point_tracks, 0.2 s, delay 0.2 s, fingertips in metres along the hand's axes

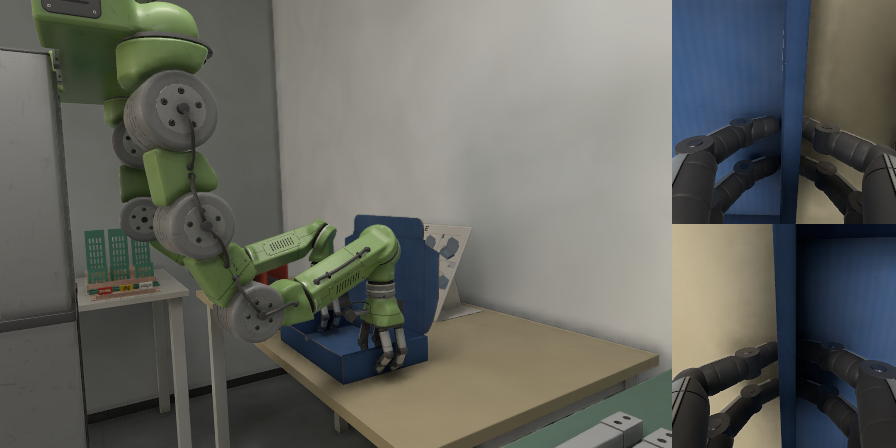R 100 299 939, 4 100 7, -50 -4 87, 9, tips 18 -9 140, 18 16 143, -18 16 143, -18 -8 144. L -33 283 1225, 4 100 7, -49 -5 87, 11, tips 18 15 143, 18 -12 142, -18 -12 142, -18 15 143. Base. Camera 388, -4 -100 -7
0: (380.4, 308.5, 0.931)
1: (386.3, 366.7, 0.926)
2: (378.3, 362.4, 0.951)
3 thumb: (0.018, -0.009, 0.140)
4 index: (0.018, 0.016, 0.143)
5 middle: (-0.018, 0.016, 0.143)
6 ring: (-0.018, -0.008, 0.144)
10: (321.3, 283.0, 1.216)
11: (320.4, 324.6, 1.238)
12: (325.6, 327.4, 1.212)
13 thumb: (0.018, 0.015, 0.143)
14 index: (0.018, -0.012, 0.142)
15 middle: (-0.018, -0.012, 0.142)
16 ring: (-0.018, 0.015, 0.143)
base: (0.000, 0.000, 0.000)

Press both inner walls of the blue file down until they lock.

0: (379.5, 289.6, 0.928)
1: (385.3, 347.7, 0.924)
2: (377.7, 344.1, 0.948)
3 thumb: (0.018, -0.008, 0.139)
5 middle: (-0.018, 0.014, 0.142)
6 ring: (-0.018, -0.005, 0.143)
10: (320.8, 268.4, 1.213)
11: (320.1, 310.5, 1.235)
12: (325.1, 312.8, 1.209)
13 thumb: (0.018, 0.014, 0.142)
16 ring: (-0.018, 0.013, 0.142)
